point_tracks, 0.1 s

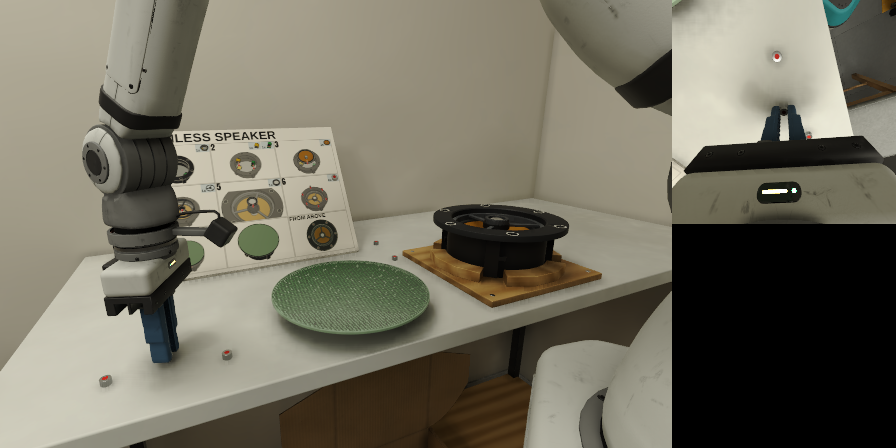R -206 148 436, 3 96 27, 3 27 -96, 10. Camera 276, -2 -96 -27
0: (147.5, 251.7, 0.404)
1: (169.1, 338.4, 0.450)
2: (158.4, 353.4, 0.421)

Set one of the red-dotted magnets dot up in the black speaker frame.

0: (163.7, 229.2, 0.407)
1: (181.8, 319.6, 0.449)
2: (175.5, 328.4, 0.430)
